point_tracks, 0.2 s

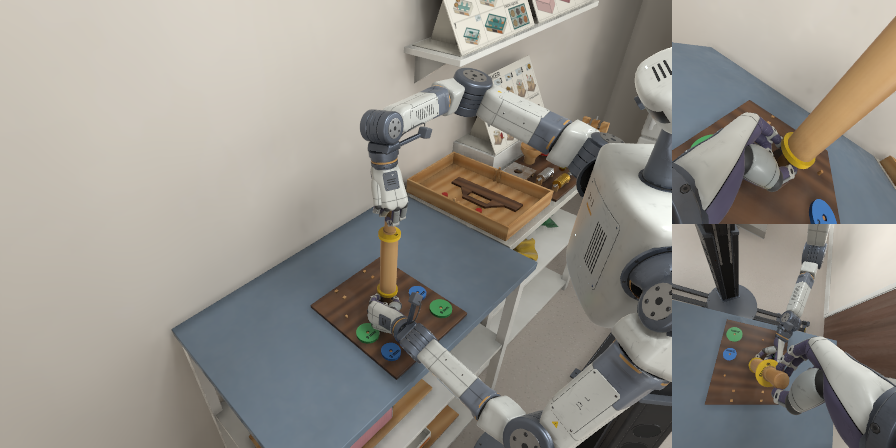R 128 -30 1082, -7 46 88, 30 86 -42, 23, tips 14 28 124, 24 66 125, 6 65 125, -10 41 57, -21 41 52. L 141 206 1260, 23 -27 94, 97 10 -21, 11, tips 15 -27 124, 16 -61 125, 7 -45 63, -10 -42 56, -22 -41 51. Base. Camera 1009, -5 -79 -61
0: (397.9, 183.5, 0.976)
1: (385.0, 203.0, 1.091)
2: (391.1, 217.9, 1.073)
3: (0.014, 0.028, 0.124)
4: (0.024, 0.066, 0.125)
5: (0.006, 0.065, 0.125)
6: (-0.010, 0.041, 0.057)
7: (-0.021, 0.041, 0.052)
10: (379.2, 315.7, 1.147)
11: (390.5, 296.8, 1.256)
12: (379.6, 295.4, 1.263)
13: (0.015, -0.027, 0.124)
14: (0.016, -0.061, 0.125)
15: (0.007, -0.045, 0.063)
16: (-0.010, -0.042, 0.056)
17: (-0.022, -0.041, 0.051)
base: (0.000, 0.000, 0.000)

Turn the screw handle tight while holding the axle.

0: (384.5, 184.2, 0.977)
1: (388.3, 205.3, 1.088)
2: (386.6, 215.2, 1.077)
3: (0.016, 0.042, 0.120)
4: (0.023, 0.058, 0.123)
5: (0.006, 0.057, 0.122)
6: (-0.011, 0.042, 0.056)
7: (-0.021, 0.041, 0.051)
10: (379.1, 315.6, 1.148)
11: (388.5, 296.4, 1.258)
12: (381.4, 295.5, 1.262)
13: (0.021, -0.063, 0.109)
14: (0.023, -0.026, 0.107)
16: (-0.010, -0.043, 0.056)
17: (-0.021, -0.041, 0.051)
